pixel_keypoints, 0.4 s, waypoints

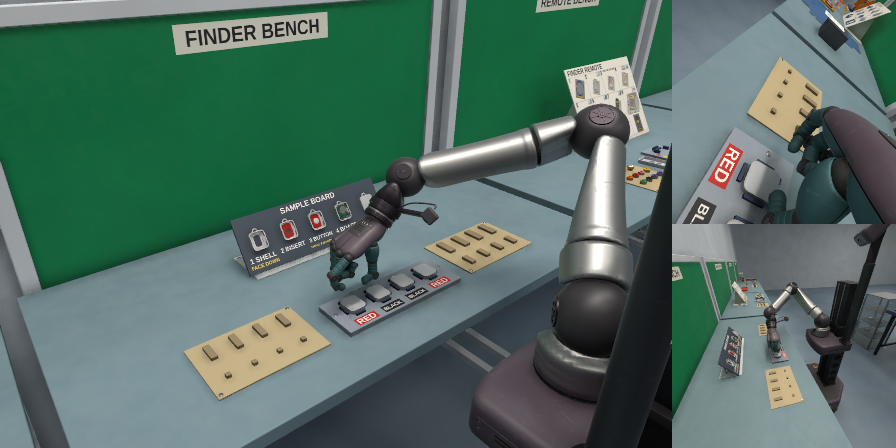R 32 124 1009, -10 92 38, -80 16 -58, 26, tips 17 19 107, 16 75 107, 6 43 74, -10 40 66, -21 39 59. Base. Camera 625, -1 -89 -46

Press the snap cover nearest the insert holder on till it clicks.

R526498504525582499506587497t500499500i500500500m500500499r500500500l500500500 B500500500
